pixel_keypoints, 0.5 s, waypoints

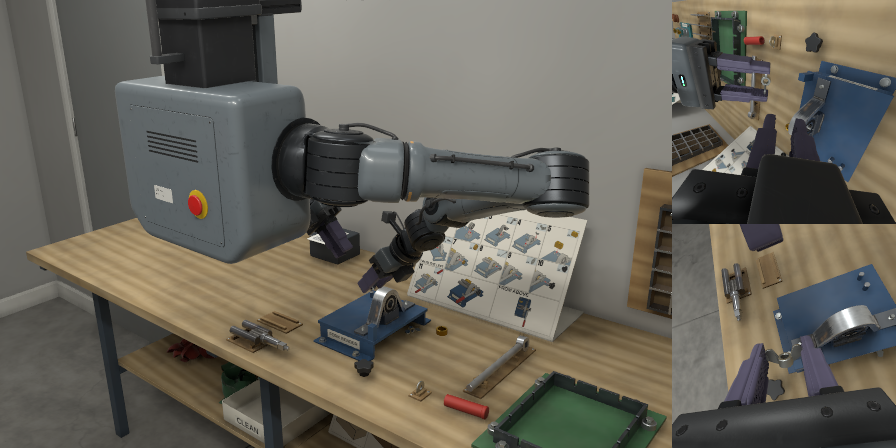R 80 131 1507, -48 57 67, 74 -15 66, 38. L 14 58 1569, 54 82 -19, -49 49 72, 20. Base. Camera 818, -3 -94 -34

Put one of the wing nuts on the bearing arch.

R556537522520580523532571519 L486491491510559489518546490 B500500500
